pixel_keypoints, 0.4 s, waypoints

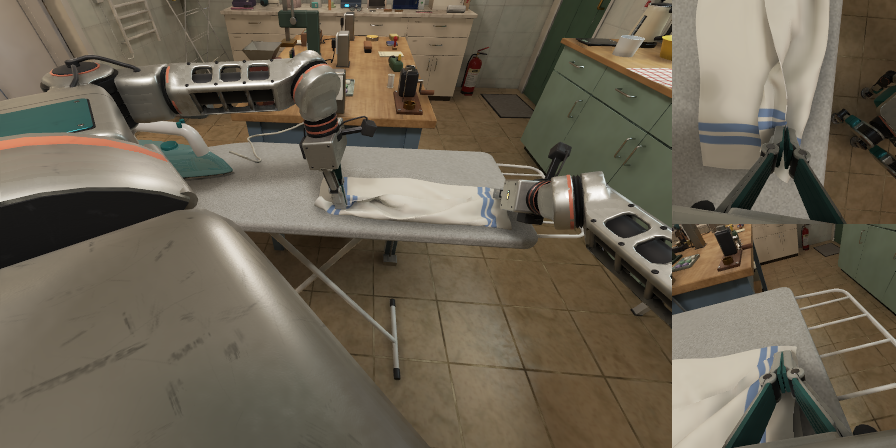R 396 -73 695, 11 -15 98, 99 10 -10, 0. L 10 -53 671, 20 71 68, -21 71 -68, 2. Camera 1328, 0 -72 -69

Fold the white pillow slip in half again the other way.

R689458503658454502667455502 L492378465502456465504444473
